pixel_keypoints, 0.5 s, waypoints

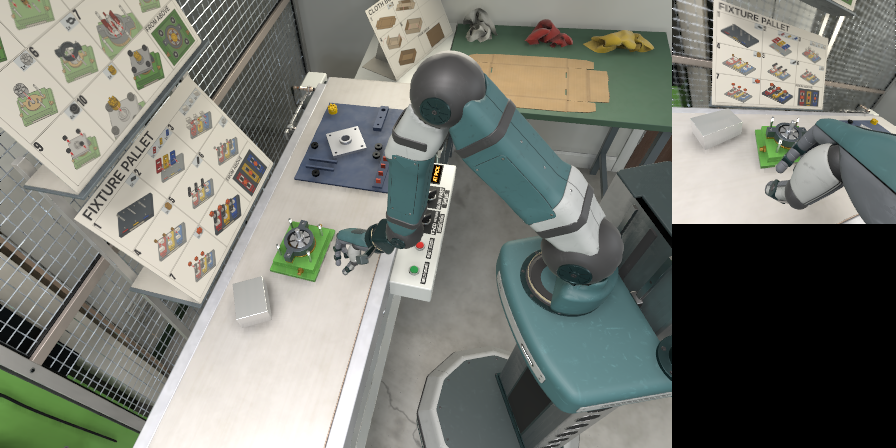R 16 101 1077, -23 75 61, -55 -62 55, 6, tips 15 32 125, 15 62 126, 6 44 74. Base. Camera 1077, -12 -60 -79

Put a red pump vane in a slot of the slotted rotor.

R546459568525510570523502567t500500500i500500500m499500500 B500500500
